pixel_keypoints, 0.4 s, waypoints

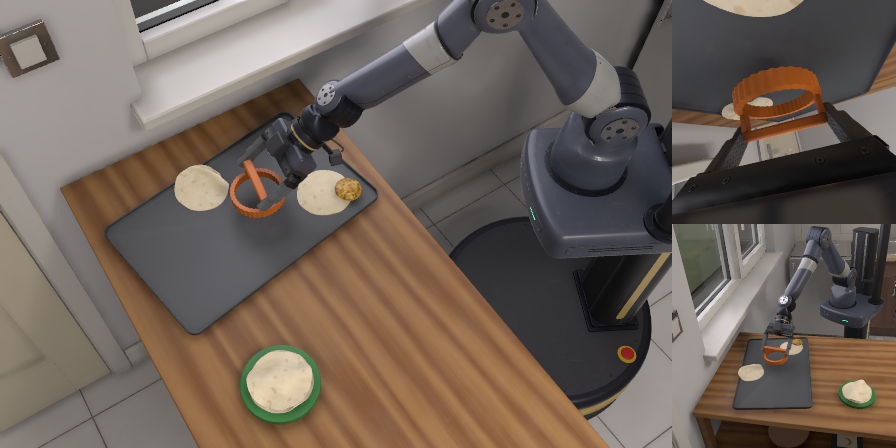R -153 -78 1382, -71 61 36, 41 77 -49, 99. Camera 1191, 0 -55 -84

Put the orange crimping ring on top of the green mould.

R466448423407496414445558421
